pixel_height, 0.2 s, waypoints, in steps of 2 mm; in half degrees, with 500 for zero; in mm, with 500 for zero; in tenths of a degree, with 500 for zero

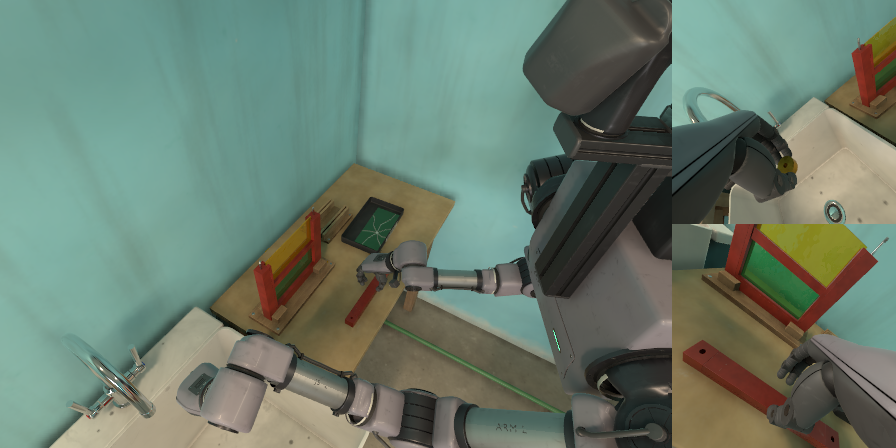R 125 993 714, 0 100 -1, -85 0 53, 37, tips 15 21 124, 23 73 125, 5 73 125, -11 40 66, -27 38 59. L -209 745 270, 0 100 0, 80 0 -60, 19, tips 15 -32 124, 22 -67 125, 5 -66 125, -12 -43 56, -28 -40 51. Base. Camera 1828, 1 71 70, 100 -1 0

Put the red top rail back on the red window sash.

R370287407500500499490t500506500i499495500m500493500r500500500l500500500 L219397542500500500485t503476491i500513496m499513495r500500500l500500500 B500500500
